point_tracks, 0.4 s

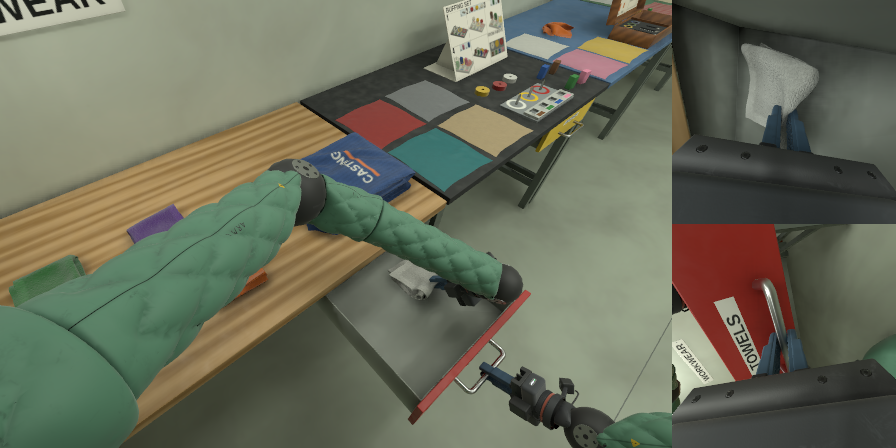R 352 345 769, -57 -20 80, 30 85 42, 12. L 279 161 914, -41 14 90, 49 87 9, 9. Base. Head 0 48. Camera 1492, -1 -66 -75
0: (540.2, 402.8, 0.673)
1: (484.8, 365.7, 0.762)
2: (486.3, 374.8, 0.776)
10: (468.6, 281.8, 0.806)
11: (437.7, 285.5, 0.915)
12: (432.8, 276.5, 0.913)
base: (0.000, 0.000, 0.000)
head: (-0.002, 0.839)

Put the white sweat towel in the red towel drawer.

0: (540.3, 402.6, 0.674)
1: (485.3, 367.3, 0.766)
2: (486.3, 373.1, 0.775)
10: (471.2, 289.7, 0.813)
11: (439.9, 291.7, 0.922)
12: (435.5, 283.8, 0.920)
